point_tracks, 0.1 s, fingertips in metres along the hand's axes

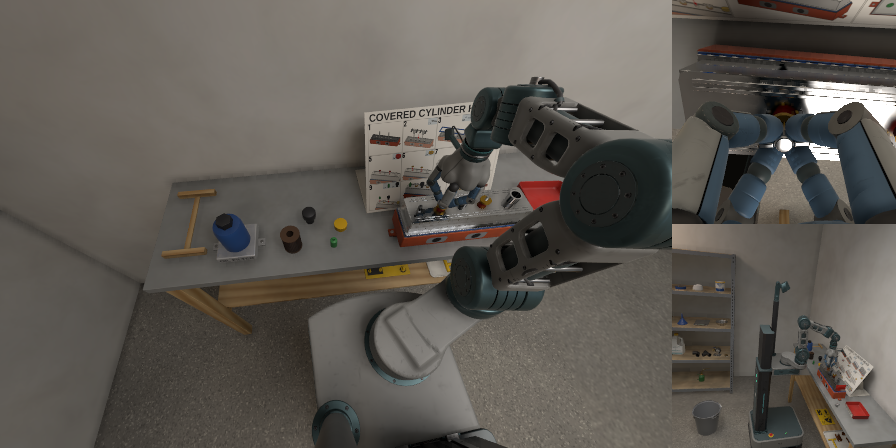R 288 -63 679, 0 54 84, 83 47 -30, 9, tips 0 -15 155, 15 0 156, 0 13 157, -13 0 157. Base. Head -10 58. Camera 697, 0 -53 -85
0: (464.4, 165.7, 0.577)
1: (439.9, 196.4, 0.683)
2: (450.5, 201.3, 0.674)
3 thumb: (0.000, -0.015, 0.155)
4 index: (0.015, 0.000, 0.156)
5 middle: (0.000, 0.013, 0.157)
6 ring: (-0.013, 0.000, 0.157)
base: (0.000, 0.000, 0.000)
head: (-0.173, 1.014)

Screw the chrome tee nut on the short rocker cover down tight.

0: (464.1, 165.1, 0.577)
1: (441.3, 195.9, 0.682)
2: (448.2, 200.0, 0.675)
3 thumb: (-0.001, 0.004, 0.144)
4 index: (-0.016, 0.002, 0.134)
5 middle: (-0.002, -0.022, 0.131)
6 ring: (0.022, 0.002, 0.131)
